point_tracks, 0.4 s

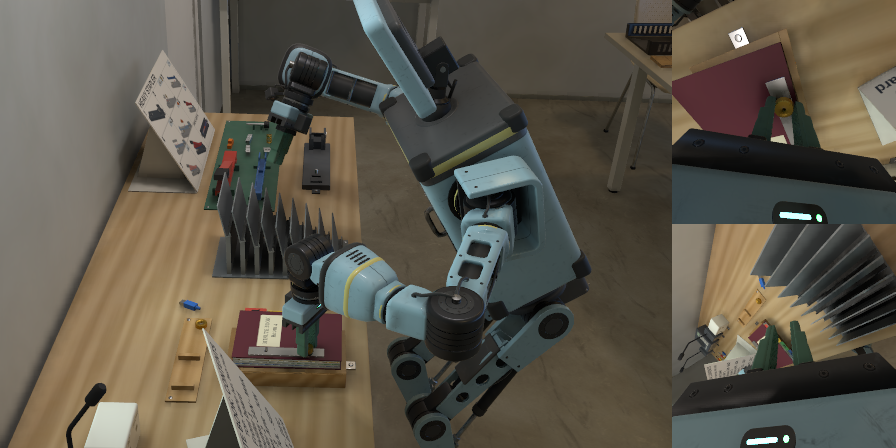R -136 -149 1922, -36 93 10, 43 7 90, 18. L -56 239 1669, -4 86 51, -52 42 -75, 23. Base. Camera 1916, 4 -86 -51
0: (293.6, 107.2, 1.910)
1: (270.7, 156.0, 1.905)
2: (278.9, 158.3, 1.939)
10: (307.6, 294.7, 1.608)
11: (300.3, 350.4, 1.653)
12: (312.2, 338.8, 1.685)
base: (0.000, 0.000, 0.000)

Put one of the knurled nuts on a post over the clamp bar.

0: (293.2, 107.4, 1.910)
1: (270.3, 156.2, 1.905)
2: (278.6, 158.5, 1.939)
10: (306.8, 294.3, 1.613)
11: (302.5, 346.8, 1.666)
12: (308.2, 341.4, 1.681)
